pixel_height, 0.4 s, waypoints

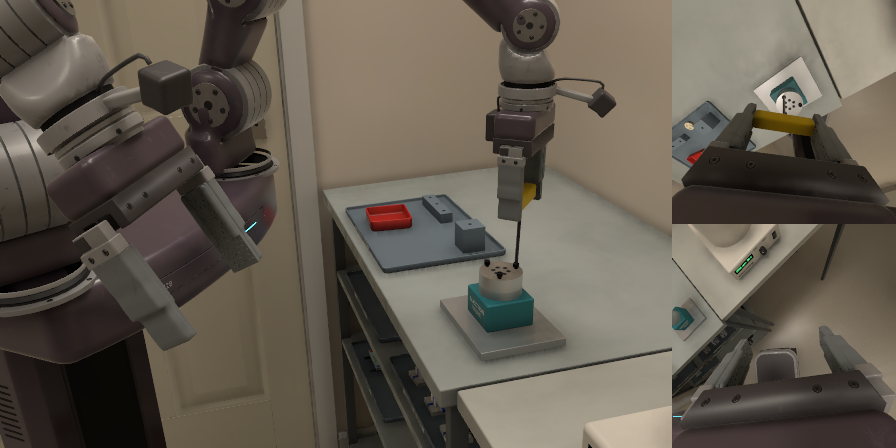R -109 223 433, 48 87 -10, -34 8 -94, 94. L 221 316 811, -1 100 0, -53 -1 -85, 75. Base. Camera 503, -3 38 92, 100 7 0

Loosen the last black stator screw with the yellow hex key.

R207287280500500500500 L519196191499586499490 B500500500
